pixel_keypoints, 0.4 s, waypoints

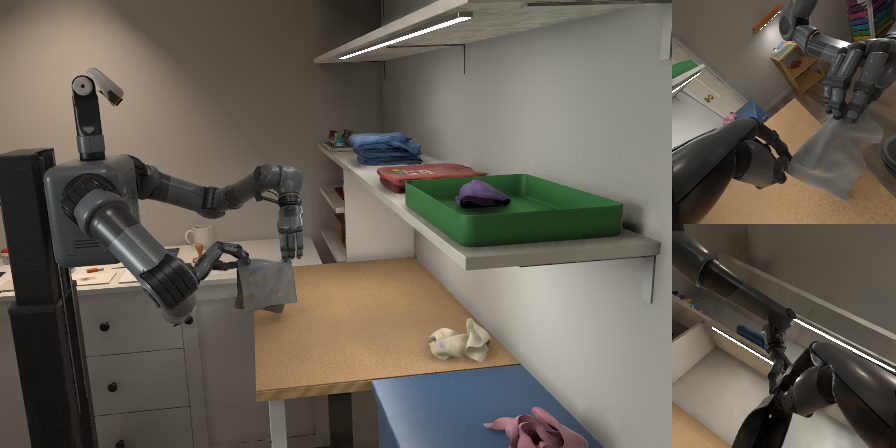R -252 99 1665, 88 18 45, 25 -97 -9, 0, tips 15 39 124, 24 49 124, 6 52 125, -13 48 121. L -132 86 1690, 4 97 23, -13 -22 97, 0, tips 19 -59 116, 25 -65 123, 6 -43 123, -13 -53 121. Base. Camera 1463, -4 -97 -22

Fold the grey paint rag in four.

R365536525t507535484i498481491m500490494r500500500 L448477526449538525450540526t501492495i499510497m500505497r500500500 B500500500
